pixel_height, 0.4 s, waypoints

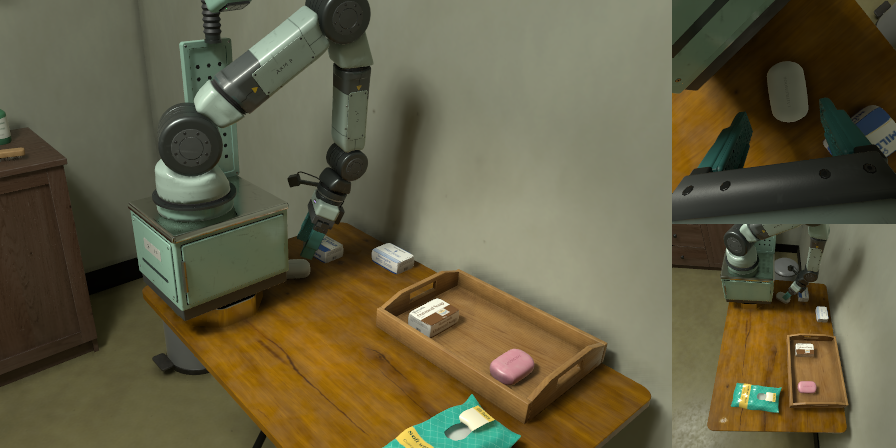R -63 649 1235, -41 91 -6, -15 0 99, 77. Camera 731, 0 43 90, 100 -1 0

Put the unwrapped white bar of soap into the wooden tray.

R290263028500504503500
